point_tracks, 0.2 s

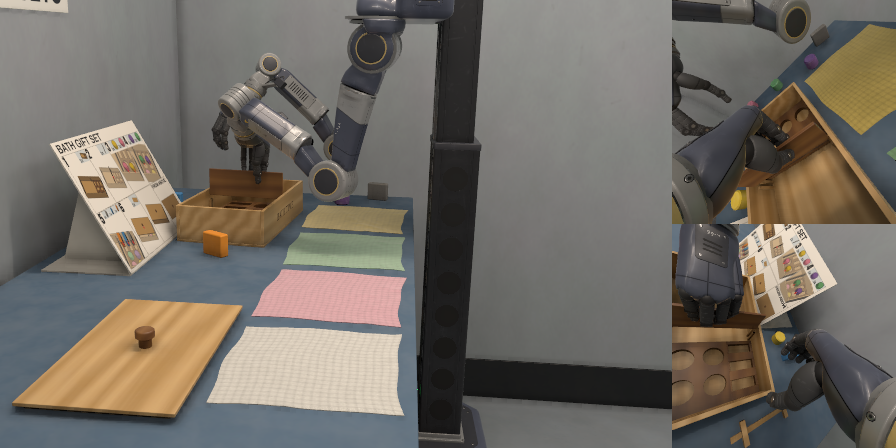R -274 -222 1942, -2 97 26, -77 14 -62, 64, tips 15 7 124, 21 86 126, 4 87 125, -12 87 121, -28 89 109. L -197 -120 1806, -3 95 30, -23 29 -93, 0, tips 16 -37 124, 21 -52 126, 5 -52 125, -12 -52 121, -27 -51 109. Base. Camera 475, 2 -97 -26
0: (235.8, 99.1, 1.912)
1: (249.2, 141.8, 1.969)
2: (223.0, 144.1, 1.916)
3: (0.015, 0.007, 0.124)
4: (0.021, 0.086, 0.126)
5: (0.004, 0.087, 0.125)
6: (-0.012, 0.087, 0.121)
7: (-0.028, 0.089, 0.109)
10: (258.2, 130.3, 1.770)
11: (257.1, 177.4, 1.797)
12: (259.7, 175.7, 1.815)
13: (0.016, -0.037, 0.124)
14: (0.021, -0.052, 0.126)
15: (0.005, -0.052, 0.125)
16: (-0.012, -0.052, 0.121)
17: (-0.027, -0.051, 0.109)
base: (0.000, 0.000, 0.000)

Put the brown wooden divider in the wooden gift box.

0: (235.9, 99.2, 1.912)
1: (249.2, 141.9, 1.969)
2: (223.0, 144.1, 1.916)
4: (0.021, 0.087, 0.126)
7: (-0.027, 0.090, 0.109)
10: (258.3, 132.5, 1.771)
11: (257.1, 179.5, 1.798)
12: (259.8, 177.7, 1.817)
13: (0.018, -0.064, 0.112)
14: (0.019, -0.033, 0.118)
15: (0.005, -0.048, 0.122)
16: (-0.012, -0.051, 0.120)
17: (-0.027, -0.050, 0.108)
